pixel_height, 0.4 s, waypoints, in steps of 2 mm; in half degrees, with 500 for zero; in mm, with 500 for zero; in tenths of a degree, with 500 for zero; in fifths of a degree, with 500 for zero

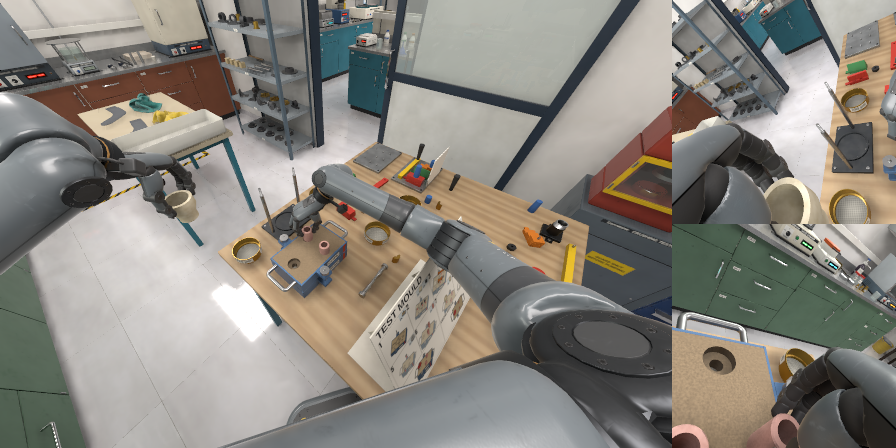R -96 582 480, -1 100 0, -98 -1 -20, 26, tips 17 26 124, 25 68 125, 6 69 125, -14 43 56. L -329 319 346, 0 100 1, -1 1 -100, 50, tips 17 -13 123, 26 -79 125, 6 -80 125, -14 -43 56. Base. Head -14 49. Camera 1567, 0 75 66, 100 0 0

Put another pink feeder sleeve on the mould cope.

R306230490500500500486t501512497i500494498m500493498r500499501 L177199624500500500485t500487499i500507499m500507499r500501500 B500500500 E501500
